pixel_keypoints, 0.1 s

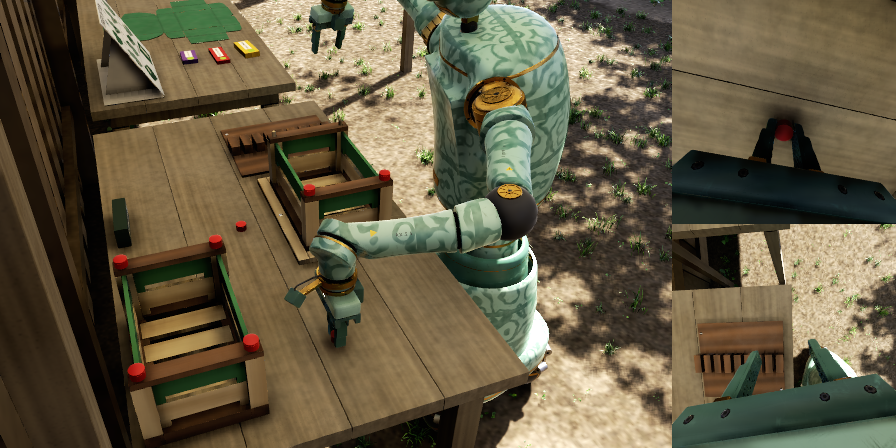R -25 -496 1776, -15 65 75, 86 -30 42, 66. L 2 203 1172, 0 81 59, -34 -55 76, 23. Base. Camera 869, 0 -81 -59

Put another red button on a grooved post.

R496176500477238500503230500 L500559484498630477502642492 B500500500
